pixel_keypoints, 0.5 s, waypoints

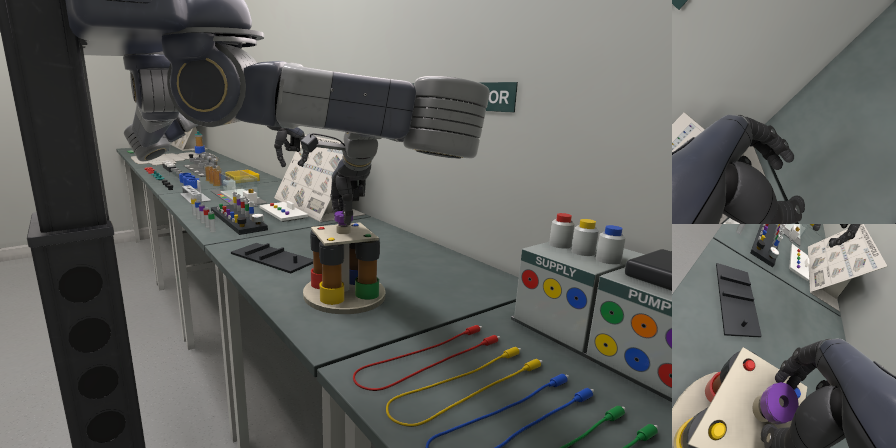R 17 -20 1010, 2 96 28, -22 -27 94, 45, tips 15 17 124, 24 77 125, 6 77 125, -10 40 65, -22 39 58. L -128 -180 1339, 1 96 29, -93 11 -34, 36, tips 15 -21 124, 24 -72 126, 6 -73 125, -10 -40 66, -21 -39 60. Base. Camera 1245, -1 -96 -29

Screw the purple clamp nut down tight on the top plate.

R506404500518487519496483483t500505500i500495500m500495500r500500501l500500501 L454344500445407499466405501t500500500i500500500r500500499l500500500 B500500500
